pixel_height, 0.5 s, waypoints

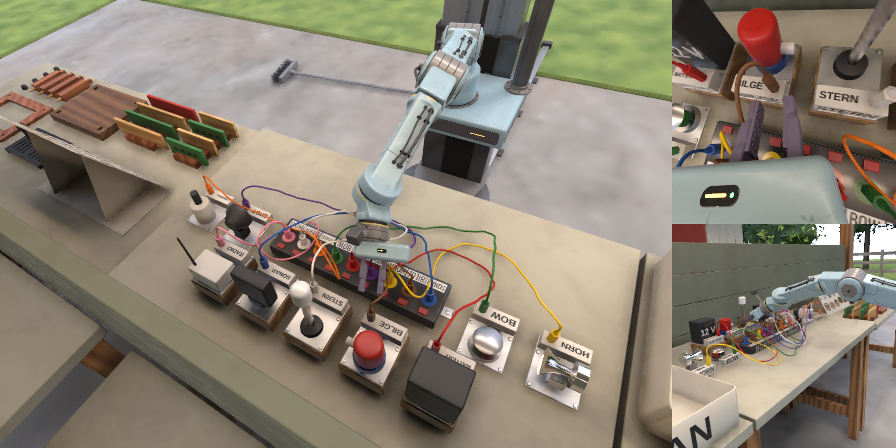R -1 657 378, -18 51 -84, -98 -1 20, 23. Camera 768, -7 77 63, 100 9 0

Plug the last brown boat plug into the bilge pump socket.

R366235168549500490524
